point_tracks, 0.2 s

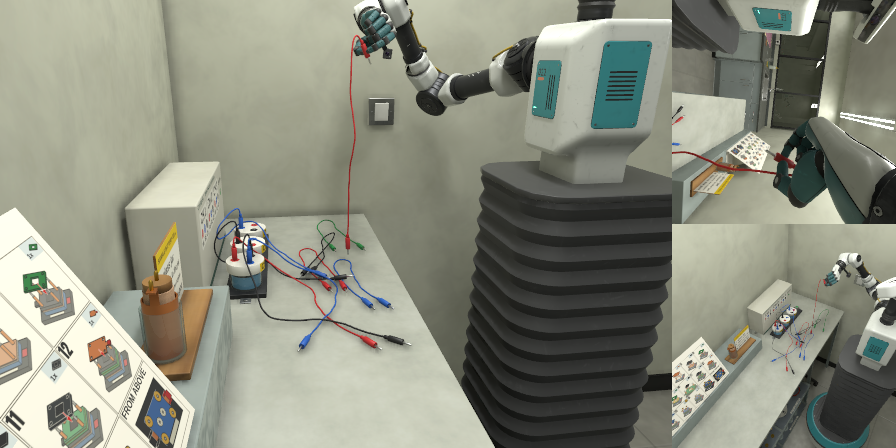R 63 -383 1083, -53 70 -48, 69 3 -72, 0, tips 18 35 107, 19 54 109, 7 45 62, -10 43 56, -22 42 51. Base. Camera 512, 0 -95 -33
0: (388.8, 23.6, 1.140)
1: (360.0, 52.0, 1.090)
2: (366.6, 50.0, 1.076)
3: (0.018, 0.035, 0.107)
4: (0.019, 0.054, 0.109)
5: (0.007, 0.045, 0.062)
6: (-0.010, 0.043, 0.056)
7: (-0.022, 0.042, 0.051)
base: (0.000, 0.000, 0.000)

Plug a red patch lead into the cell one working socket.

0: (384.3, 27.0, 1.144)
1: (357.1, 59.6, 1.102)
2: (363.1, 57.2, 1.086)
3: (0.019, 0.048, 0.099)
4: (0.022, 0.041, 0.101)
5: (0.007, 0.046, 0.062)
6: (-0.010, 0.044, 0.056)
base: (0.000, 0.000, -0.001)
